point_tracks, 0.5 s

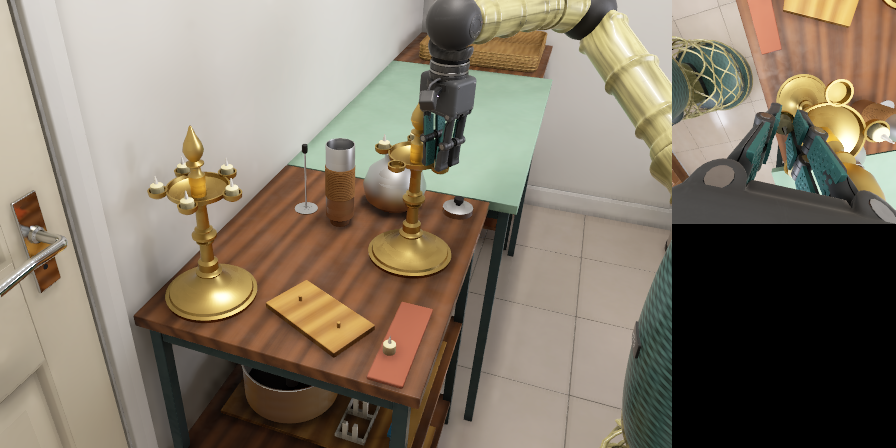R 186 -122 1086, 1 84 54, -63 -41 66, 19. Camera 727, 0 -85 -53
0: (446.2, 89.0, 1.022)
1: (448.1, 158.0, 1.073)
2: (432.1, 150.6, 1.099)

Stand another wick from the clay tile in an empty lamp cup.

0: (445.9, 89.3, 1.022)
1: (450.7, 159.5, 1.069)
2: (429.1, 149.5, 1.103)
